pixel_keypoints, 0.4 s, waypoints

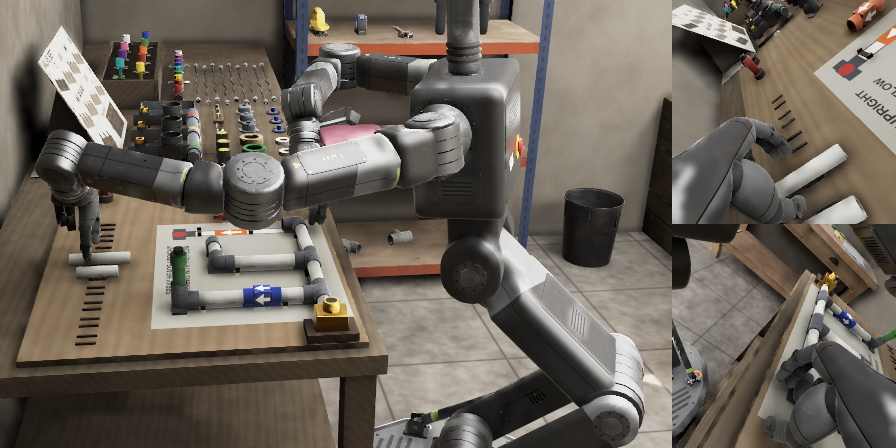R -43 -22 1814, -2 92 38, 15 38 -91, 42, tips 15 18 124, 24 75 125, 6 76 125, -10 40 66, -21 39 60. L -436 36 1611, -3 92 39, 15 39 -91, 50, tips 15 -14 124, 24 -79 125, 7 -79 126, -10 -40 66, -22 -39 59. Base. Camera 1571, 2 -92 -38

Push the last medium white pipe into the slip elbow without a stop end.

R478395500t500500500i500500500m500500500r500500499l500500499 L249450505254552514255539496t500483500i500516500m500514500r500498498l500500500 B500500500
